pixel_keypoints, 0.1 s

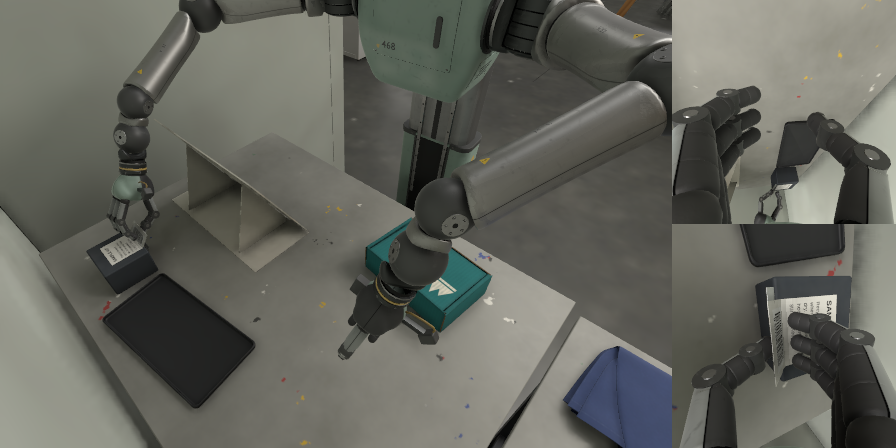R -505 18 965, -11 95 28, -64 15 -75, 12, tips 0 -16 142, 23 13 146, 0 14 145, -23 14 145. L 33 198 662, -32 67 67, -55 45 -71, 45, tips 0 32 145, 23 -30 147, 0 -30 146, -23 -31 147. Base. Camera 1583, -3 -70 -71

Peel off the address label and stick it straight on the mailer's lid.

R299438502309507505293510499t500496502i500502501m500502502r500502502 L546615500508688500527652500t500500501i500500500m500500500r500500500 B500500500
